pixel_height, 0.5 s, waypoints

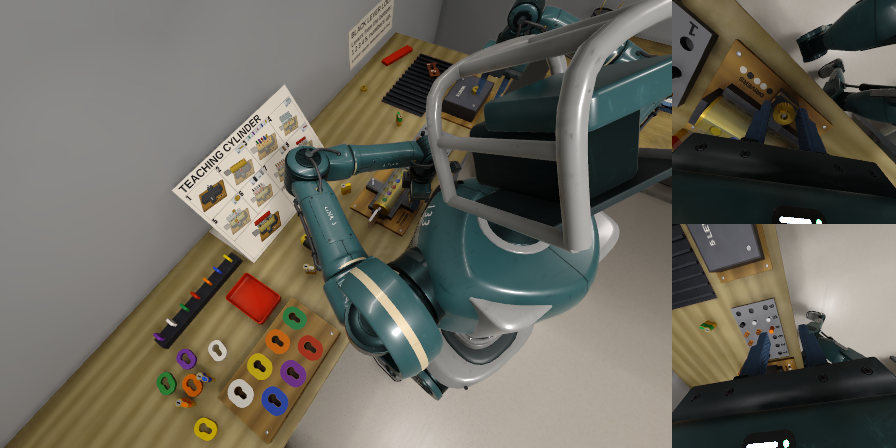R 385 603 717, -1 100 0, 82 1 -57, 40. L 177 767 478, 0 100 0, -10 0 -100, 35. Base. Camera 823, -6 88 47, 100 7 0

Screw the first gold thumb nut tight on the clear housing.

R488091220 L413198056500504500465
